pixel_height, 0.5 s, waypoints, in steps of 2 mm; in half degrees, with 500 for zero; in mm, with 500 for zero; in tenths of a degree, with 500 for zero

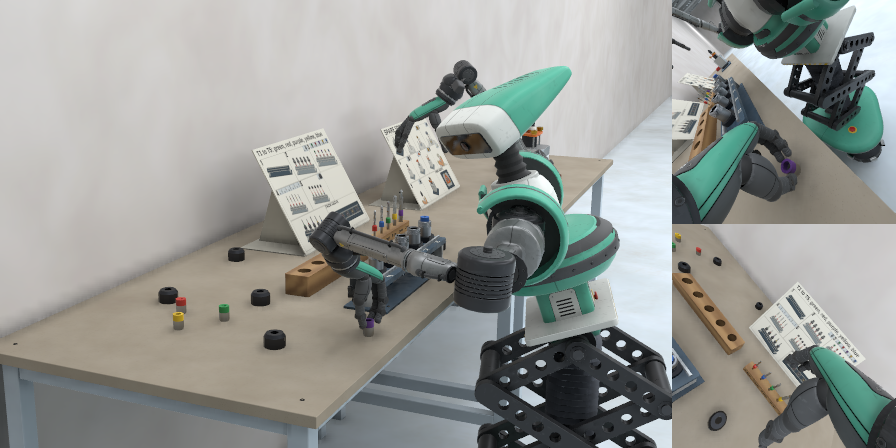R 223 411 2464, 0 100 0, -99 0 10, 96, tips 15 -12 123, 21 106 124, 4 106 125, -13 107 122, -28 104 102. L 63 638 1792, 1 100 -1, -58 0 -82, 24, tips 15 -28 125, 23 -68 125, 6 -66 125, -10 -40 66, -21 -39 60. Base. Camera 1473, 0 24 97, 100 0 0

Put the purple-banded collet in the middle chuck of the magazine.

R421147531t500500500 L368319416500500500491t500497499i500509500m500504500r500500500l500500500 B500500500
